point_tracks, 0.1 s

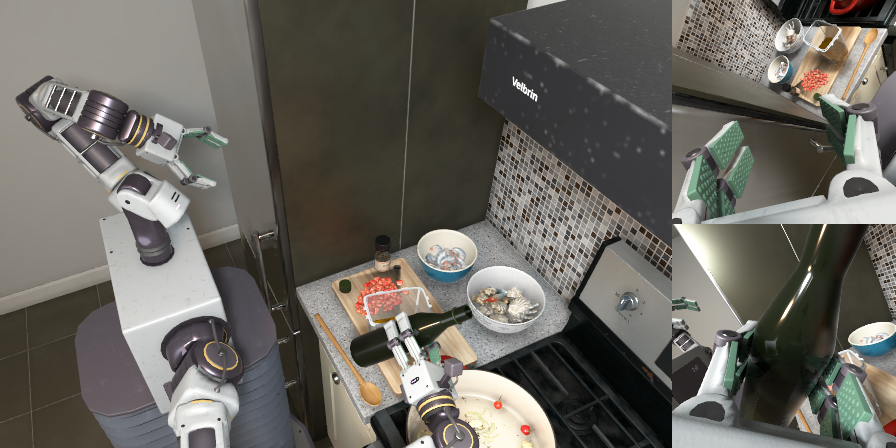R 139 202 1077, -21 -70 69, 69 39 61, 60. L -260 -128 1188, 76 32 57, -20 94 -27, 82. Camera 1192, -3 -73 -68
0: (428.3, 386.2, 0.994)
1: (394.9, 323.7, 1.052)
2: (420.5, 335.5, 1.101)
10: (157.6, 138.5, 1.120)
11: (204.6, 184.5, 1.174)
12: (217.4, 139.8, 1.202)

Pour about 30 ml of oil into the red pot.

0: (443.7, 409.8, 0.974)
1: (415.5, 345.2, 1.045)
2: (435.6, 360.5, 1.085)
10: (157.6, 138.5, 1.120)
11: (204.7, 184.5, 1.175)
12: (217.4, 139.8, 1.202)
